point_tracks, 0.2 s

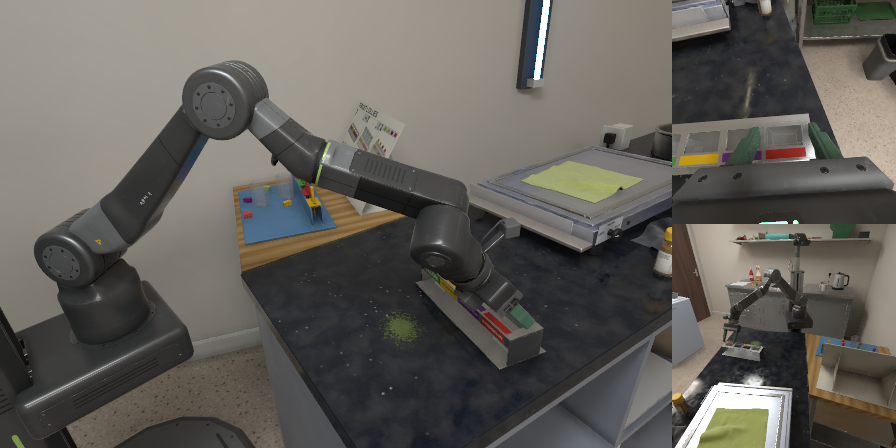R 299 143 720, 67 54 52, 34 40 -85, 68. Base. Camera 1366, -8 -89 -45
0: (474.1, 273.4, 0.658)
1: (491.7, 292.5, 0.757)
2: (527.6, 321.7, 0.682)
base: (0.000, 0.000, 0.000)

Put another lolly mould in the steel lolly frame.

0: (470.9, 257.8, 0.651)
1: (491.8, 281.3, 0.745)
2: (522.0, 304.7, 0.681)
